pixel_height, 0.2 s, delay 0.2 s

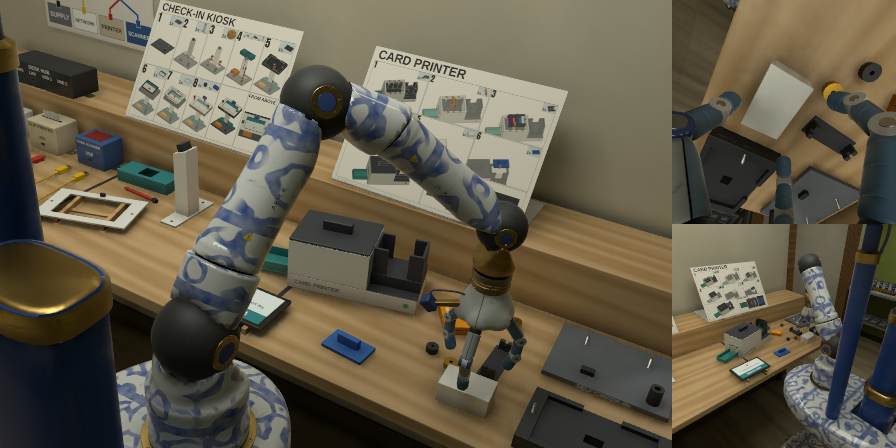R 275 746 882, 0 100 -1, 46 0 89, 94, tips 0 -55 146, 47 28 147, -47 27 146. Base. Camera 817, 3 50 87, 100 -7 0

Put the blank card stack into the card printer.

R470376038500501500488t500506500i496497500m506497500 B500500500
